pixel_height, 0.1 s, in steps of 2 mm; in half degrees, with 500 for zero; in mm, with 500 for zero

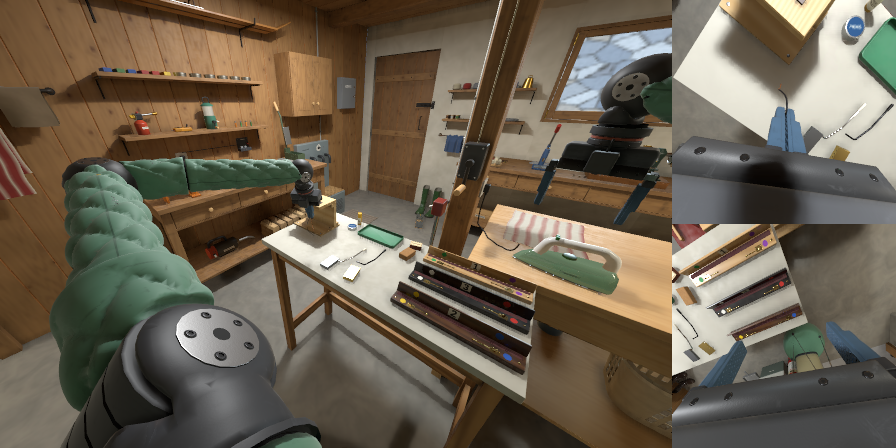R 489 192 418, 0 100 0, 63 0 -77, 110. L -107 418 845, 8 95 30, 97 0 -26, 1. Camera 1450, 0 48 88, 100 0 0

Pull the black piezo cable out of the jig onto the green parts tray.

R576206629500500500500 L310214516500500500499
